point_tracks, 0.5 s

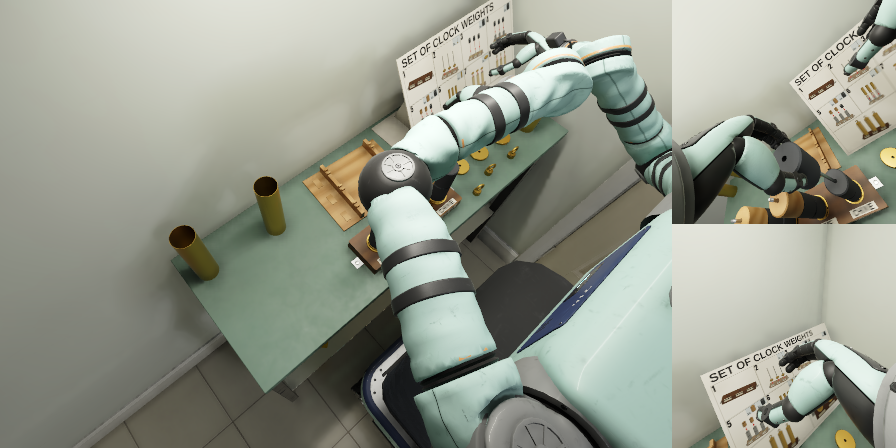R 324 -334 791, -75 12 65, 25 -86 45, 58, tips 12 4 104, 20 75 106, 5 75 105. L 247 -191 739, 3 41 91, 77 57 -28, 37, tips 13 -13 104, 20 -62 105, 5 -64 106. Base. Camera 866, 2 -46 -89
0: (561.5, 32.7, 0.713)
1: (493.5, 71.6, 0.773)
2: (496.0, 45.8, 0.808)
3: (0.012, 0.004, 0.104)
4: (0.020, 0.075, 0.106)
5: (0.005, 0.075, 0.105)
10: (485.7, 74.8, 0.629)
11: (478.1, 130.1, 0.731)
12: (452.2, 115.1, 0.747)
13: (0.013, -0.013, 0.104)
14: (0.020, -0.062, 0.105)
15: (0.005, -0.064, 0.106)
base: (0.000, 0.000, 0.000)

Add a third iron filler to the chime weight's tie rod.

0: (561.6, 32.8, 0.713)
1: (493.5, 71.7, 0.773)
2: (496.0, 45.8, 0.808)
3: (0.013, 0.003, 0.104)
4: (0.020, 0.074, 0.105)
10: (485.5, 85.3, 0.654)
11: (474.7, 135.3, 0.758)
12: (456.2, 124.4, 0.769)
13: (0.015, -0.046, 0.094)
14: (0.018, -0.045, 0.100)
15: (0.004, -0.047, 0.099)
